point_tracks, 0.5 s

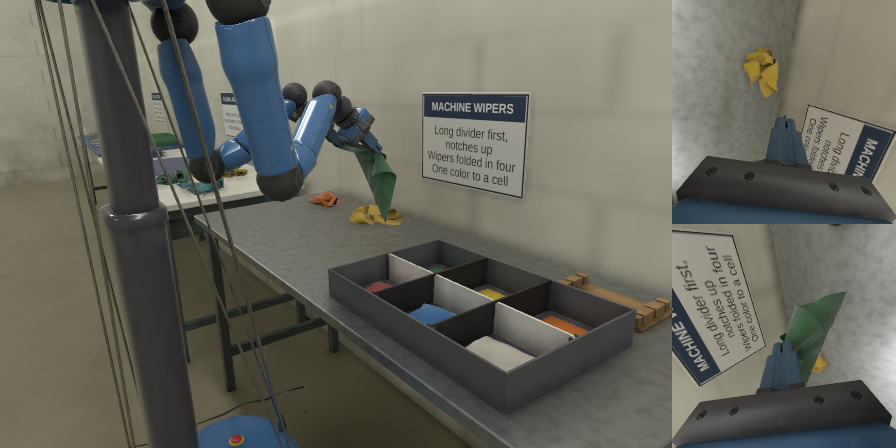R 112 -215 1384, 61 51 61, -55 82 -14, 2. L 6 -259 1553, 57 49 66, 56 -82 14, 2. Base. Camera 512, -5 -96 -29
0: (349.6, 120.2, 1.311)
1: (376.7, 144.1, 1.386)
2: (372.5, 150.3, 1.383)
10: (314.6, 117.7, 1.474)
11: (338.9, 139.0, 1.554)
12: (335.1, 144.4, 1.551)
base: (0.000, 0.000, 0.000)

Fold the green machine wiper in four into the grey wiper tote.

0: (351.8, 121.2, 1.308)
1: (376.5, 146.5, 1.386)
2: (372.4, 152.0, 1.383)
10: (317.1, 118.7, 1.467)
11: (338.3, 140.9, 1.554)
12: (334.5, 145.8, 1.551)
